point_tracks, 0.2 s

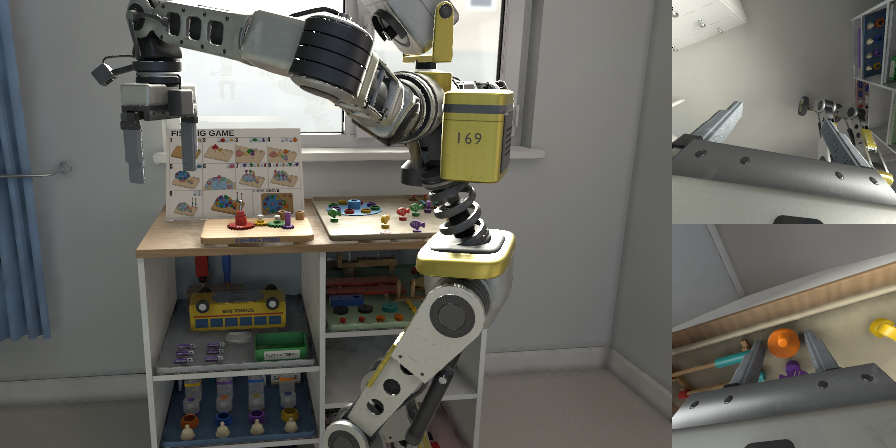R 347 -57 1927, -1 97 24, 8 24 -97, 56. L -250 -81 872, -1 97 24, 37 -22 90, 110. Base. Camera 1197, 1 -97 -24
0: (444.3, 168.6, 1.898)
1: (439.5, 203.0, 1.963)
2: (445.3, 208.0, 1.890)
10: (158.8, 83.3, 0.843)
11: (190.3, 161.7, 0.930)
12: (133.8, 174.1, 0.813)
base: (0.000, 0.000, 0.000)

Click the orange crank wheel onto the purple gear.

0: (444.3, 168.9, 1.898)
1: (439.5, 203.3, 1.963)
2: (445.3, 208.3, 1.890)
10: (158.7, 83.3, 0.842)
11: (190.2, 161.7, 0.930)
12: (133.8, 174.1, 0.813)
